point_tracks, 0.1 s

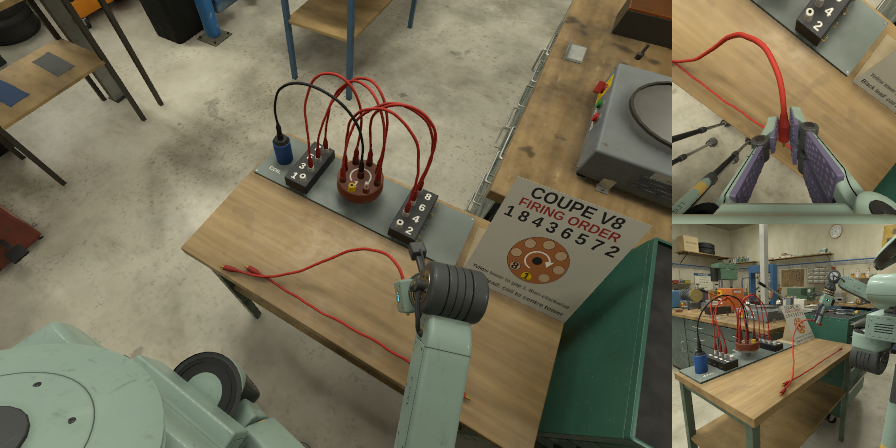R 142 142 653, -1 23 97, 99 -11 4, 14. Base. Camera 851, -1 -51 -86
0: (422.9, 293.0, 0.536)
1: (398.1, 295.1, 0.652)
2: (414.8, 293.2, 0.653)
base: (0.000, 0.000, 0.000)

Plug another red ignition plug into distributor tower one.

0: (403.5, 274.2, 0.550)
1: (388.2, 267.2, 0.670)
2: (398.0, 267.6, 0.669)
